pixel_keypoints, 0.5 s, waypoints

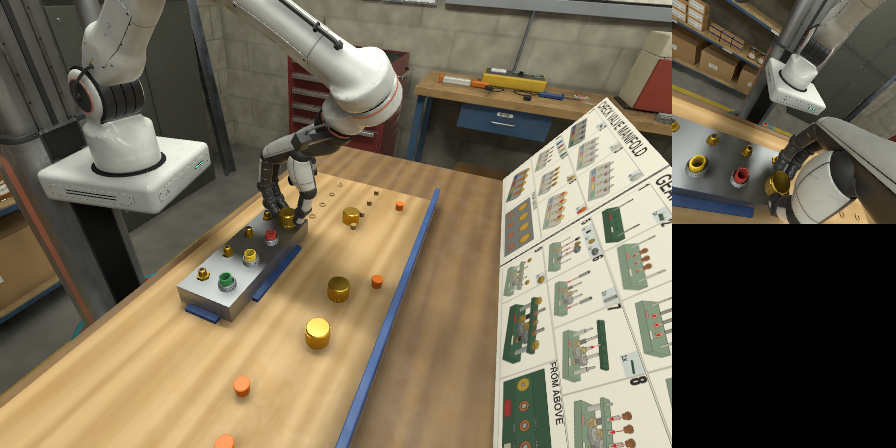R -93 -24 675, -8 82 56, -76 -41 50, 30, tips 20 41 176, 34 92 178, 9 91 177, -14 60 80, -31 59 73. Base. Camera 454, 6 -81 -58

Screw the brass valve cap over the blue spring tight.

R451396495458492487446470508t500497500i500503500m500502500r500500500l501500500 B500500500
